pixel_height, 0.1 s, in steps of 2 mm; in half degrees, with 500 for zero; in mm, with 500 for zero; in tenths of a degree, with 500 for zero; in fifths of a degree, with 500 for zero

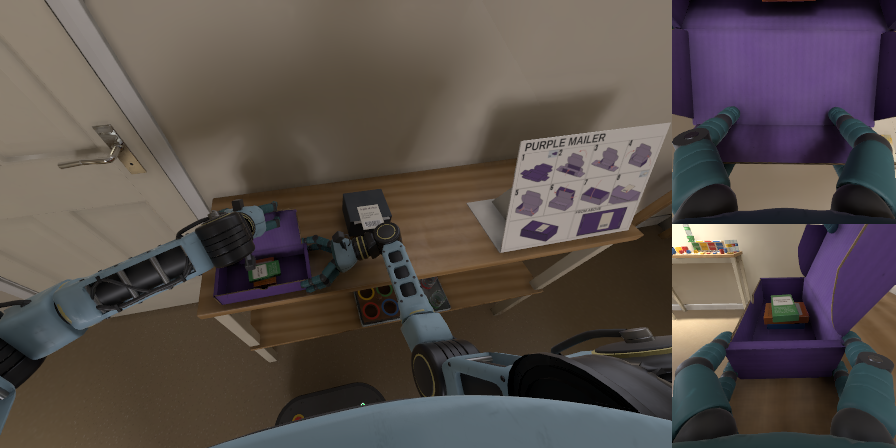R -77 593 314, -94 29 -17, -18 0 98, 108, tips 18 -59 131, 19 66 130, -19 62 131, -19 -59 132. L -198 469 378, -14 66 74, -98 0 -19, 92, tips 19 54 131, 19 -54 131, -19 -54 131, -19 55 131. Base. Head -12 53. Camera 1424, 0 80 60, 100 0 0

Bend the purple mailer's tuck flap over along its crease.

R305264415500500500485t501511502i501481505m500482503r500515503 L251215479494500499501t500500500i500500500m500500500r500500500 B500500500
